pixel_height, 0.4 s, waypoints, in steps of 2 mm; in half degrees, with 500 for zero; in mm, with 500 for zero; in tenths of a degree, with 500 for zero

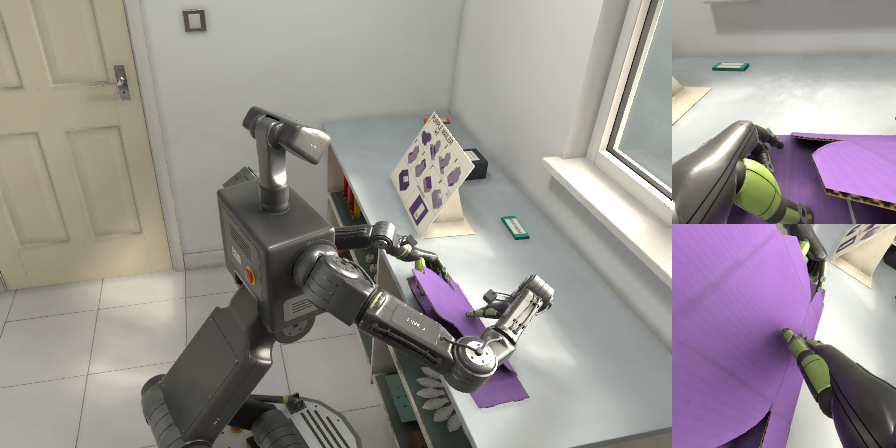R 406 1098 1079, -14 96 -25, -20 22 95, 30, tips 58 103 74, 26 143 97, 4 153 102, -18 145 98, -40 123 85. L 300 1130 1334, 32 84 -44, -82 1 -58, 56, tips 19 1 125, 16 -96 126, 6 -44 72, -10 -40 65, -22 -40 58. Base. Camera 1905, 1 56 83, 100 -1 0

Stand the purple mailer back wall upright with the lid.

R487342400495499503498t497501500i501501499m501500500r500499500l500499501 L432287382500500502503t496502500i499500500m500500499r500499499l500500500 B500501500
